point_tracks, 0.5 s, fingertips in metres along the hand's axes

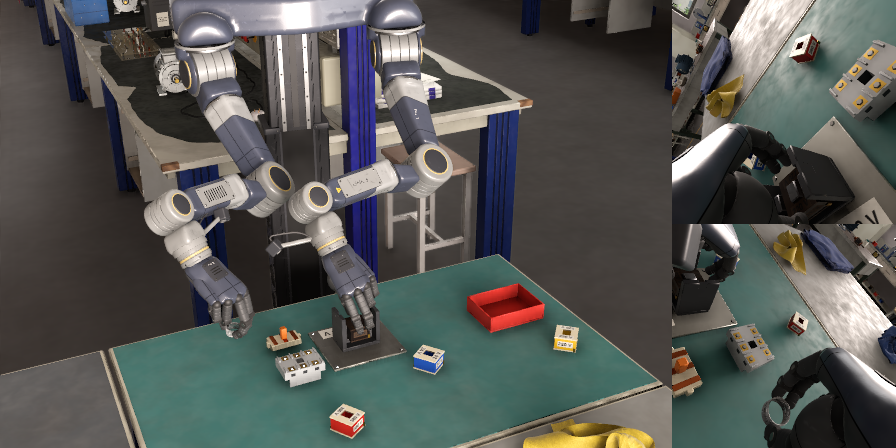R -190 187 1622, 4 90 44, 79 24 -56, 22, tips 16 28 124, 24 67 126, 6 65 124, -10 43 56, -22 41 51. L 38 179 1709, 28 81 51, -38 -40 83, 50, tips 15 -16 125, 24 -80 125, 6 -81 125, -10 -40 65, -21 -39 59. Base. Camera 975, -3 -90 -44
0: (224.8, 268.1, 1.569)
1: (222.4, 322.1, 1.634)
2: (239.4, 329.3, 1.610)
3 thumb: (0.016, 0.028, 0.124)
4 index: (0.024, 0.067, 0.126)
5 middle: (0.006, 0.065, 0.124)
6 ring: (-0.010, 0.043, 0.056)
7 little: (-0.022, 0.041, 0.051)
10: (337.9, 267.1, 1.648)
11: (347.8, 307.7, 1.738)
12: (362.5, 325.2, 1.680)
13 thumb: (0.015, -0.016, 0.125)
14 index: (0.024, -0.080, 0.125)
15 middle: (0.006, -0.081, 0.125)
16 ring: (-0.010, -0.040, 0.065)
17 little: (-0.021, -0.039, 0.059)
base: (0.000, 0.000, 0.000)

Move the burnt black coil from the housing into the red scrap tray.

0: (224.7, 268.1, 1.569)
1: (225.3, 323.4, 1.630)
2: (236.2, 328.0, 1.614)
3 thumb: (0.018, 0.041, 0.121)
4 index: (0.022, 0.057, 0.123)
5 middle: (0.006, 0.061, 0.123)
7 little: (-0.021, 0.041, 0.052)
10: (338.2, 275.0, 1.655)
11: (349.0, 316.4, 1.742)
12: (361.5, 331.6, 1.692)
14 index: (0.024, -0.069, 0.125)
15 middle: (0.006, -0.070, 0.125)
16 ring: (-0.010, -0.040, 0.066)
17 little: (-0.021, -0.039, 0.060)
